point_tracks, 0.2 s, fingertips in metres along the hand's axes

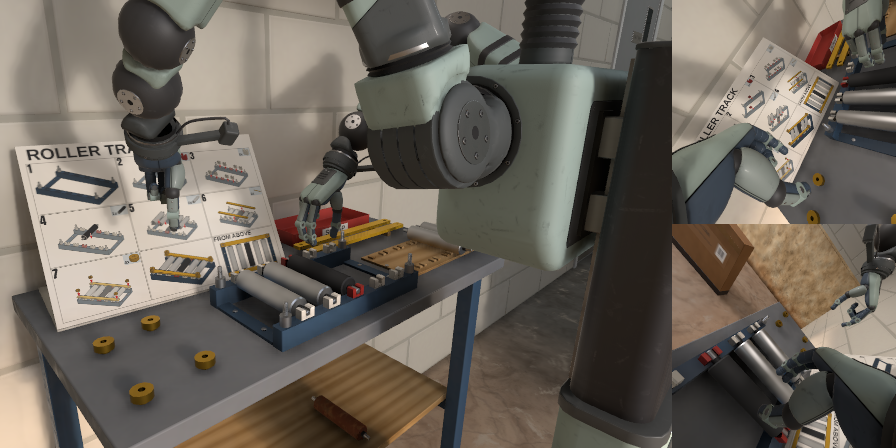R -24 20 815, -2 96 29, -71 19 -67, 41, tips 13 13 105, 20 66 106, 6 66 105, -8 34 54. L -226 -11 638, -1 95 30, 34 29 -90, 29, tips 13 -11 104, 12 -67 105, 5 -37 62, -8 -34 55. Base. Camera 375, 2 -96 -29
0: (322.1, 167.0, 0.780)
1: (333.5, 230.6, 0.835)
2: (308.3, 237.6, 0.794)
3 thumb: (0.013, 0.013, 0.105)
4 index: (0.020, 0.066, 0.106)
5 middle: (0.006, 0.066, 0.105)
6 ring: (-0.008, 0.034, 0.054)
10: (164.1, 127.9, 0.602)
11: (173.0, 220.4, 0.617)
12: (172.2, 210.9, 0.660)
13 thumb: (0.013, -0.011, 0.104)
14 index: (0.012, -0.067, 0.105)
15 middle: (0.005, -0.037, 0.062)
16 ring: (-0.008, -0.034, 0.055)
base: (0.000, 0.000, 0.000)

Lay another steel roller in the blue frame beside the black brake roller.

0: (347.9, 162.9, 0.824)
1: (357.4, 223.6, 0.879)
2: (334.6, 229.9, 0.838)
6 ring: (-0.008, 0.034, 0.056)
10: (164.7, 127.6, 0.603)
11: (173.5, 220.0, 0.617)
12: (172.6, 210.6, 0.660)
13 thumb: (0.013, -0.010, 0.105)
15 middle: (0.005, -0.037, 0.061)
16 ring: (-0.008, -0.034, 0.054)
